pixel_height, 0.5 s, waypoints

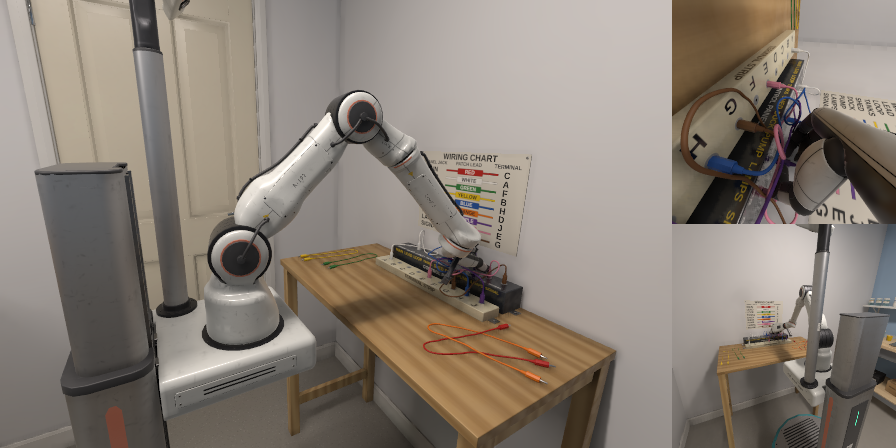R 468 383 998, 80 53 29, -34 -1 94, 4, tips 25 48 155, 25 86 157, 9 62 105, -14 58 92, -30 56 84. Base. Camera 472, 0 24 97, 100 -1 0

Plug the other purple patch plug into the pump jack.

R478259110500500500499t500501500i500500500m500500500r500499502l500499501 B500500500
